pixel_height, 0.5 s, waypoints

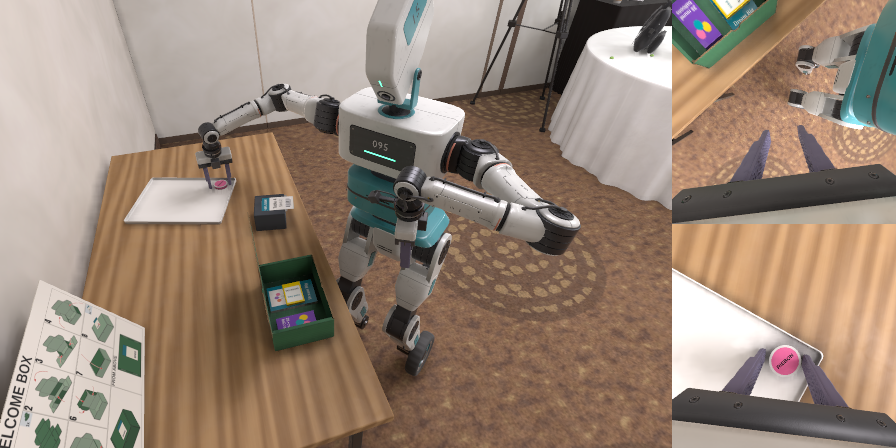R -483 934 1361, -8 98 19, 94 0 35, 67. L 187 752 758, 10 98 14, 24 -16 96, 50. Base. Camera 953, 0 65 76, 100 0 0

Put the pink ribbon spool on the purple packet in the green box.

R219182019500500500470 B500500500
